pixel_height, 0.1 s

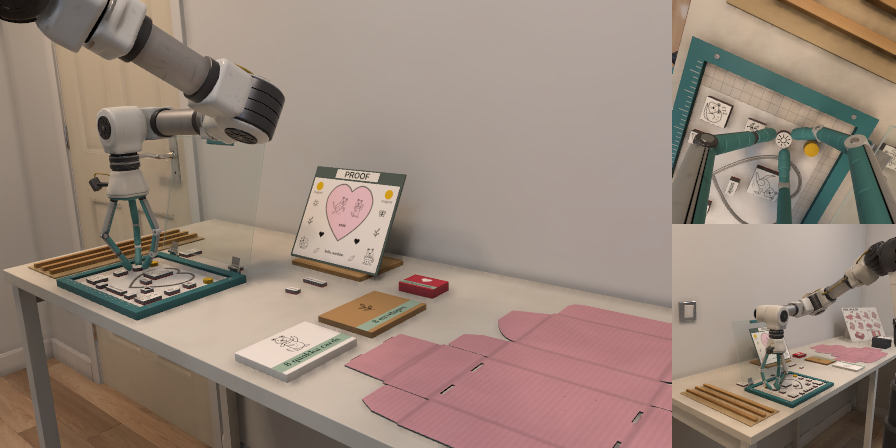R -441 369 1251, 0 100 0, 75 0 66, 22, tips 0 -17 199, 14 9 200, -15 9 200. Base. Camera 394, -1 23 97, 100 4 0

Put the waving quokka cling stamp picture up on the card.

R135254044500500500504t500498500i503501500m499500499 B500500500
